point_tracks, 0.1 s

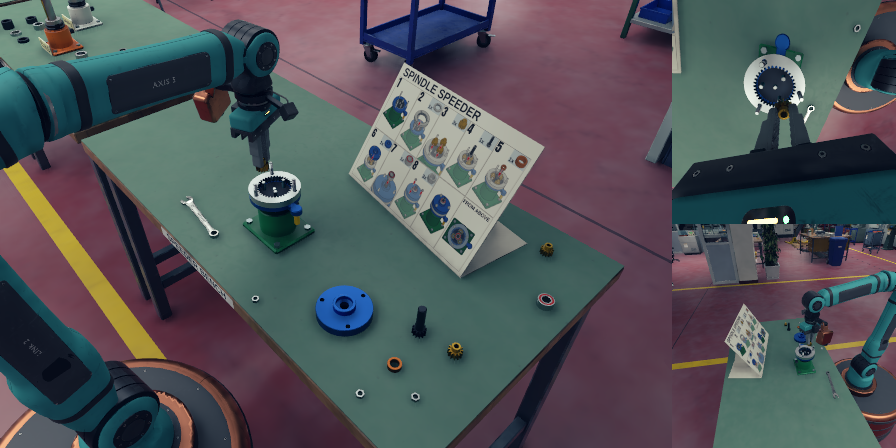R -150 -133 1043, 0 75 66, -41 61 -68, 15. Camera 789, -1 -75 -66
0: (254.0, 102.7, 0.963)
1: (264.5, 152.2, 1.055)
2: (255.7, 161.3, 1.031)

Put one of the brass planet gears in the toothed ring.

0: (274.7, 106.8, 0.993)
1: (283.1, 155.4, 1.083)
2: (275.9, 162.8, 1.063)
